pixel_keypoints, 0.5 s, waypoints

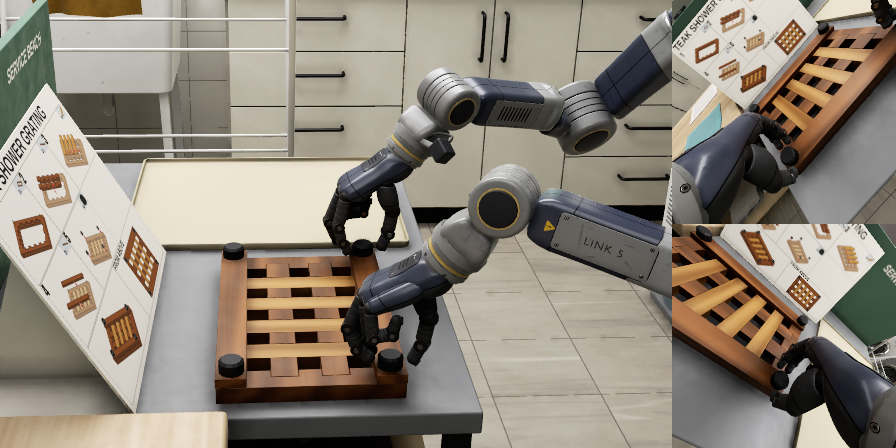R 40 27 1455, -2 91 41, -99 3 -11, 35, tips 15 22 124, 24 72 125, 6 72 125, -10 40 65, -21 39 58. L 65 147 1178, -1 91 41, 98 10 -20, 36, tips 15 -22 124, 24 -73 126, 6 -72 125, -10 -40 64, -21 -39 58. Base. Camera 1545, 2 -91 -41

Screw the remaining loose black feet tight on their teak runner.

R528410501535515515517538486t500500500i500500500m500500500r500500501l500500501 L558549500569676519538700482t500500500i500500500m500500500r500500501l500500500 B500500500
